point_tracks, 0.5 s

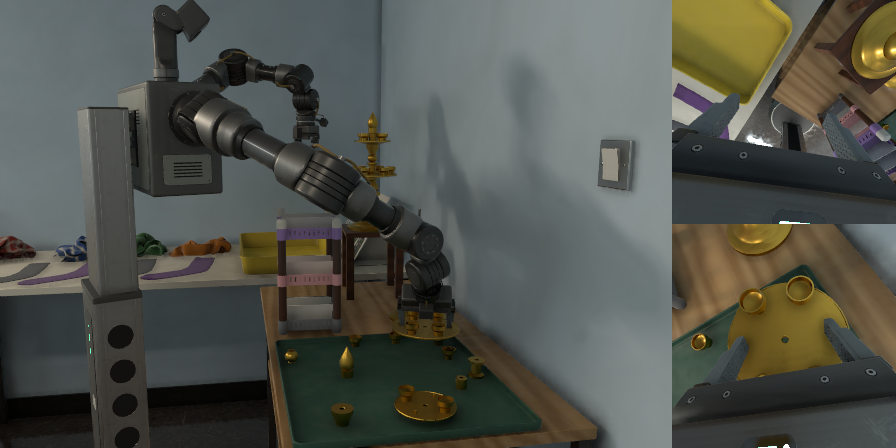R 215 232 1382, 9 66 75, 99 3 -15, 100. L -104 -222 2016, 0 99 16, 51 14 -85, 110. Base. Camera 545, 0 -99 -16
0: (425.7, 291.4, 1.292)
1: (399.5, 318.4, 1.391)
2: (449.9, 321.1, 1.373)
10: (305.1, 124.6, 1.997)
11: (314.2, 160.3, 1.961)
12: (296.9, 158.6, 2.071)
base: (0.000, 0.000, 0.000)

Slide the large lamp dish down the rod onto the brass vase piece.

0: (442.4, 250.3, 1.327)
1: (414.4, 279.6, 1.425)
2: (465.0, 281.2, 1.409)
10: (304.4, 124.5, 1.997)
11: (313.5, 160.1, 1.961)
12: (296.2, 158.4, 2.071)
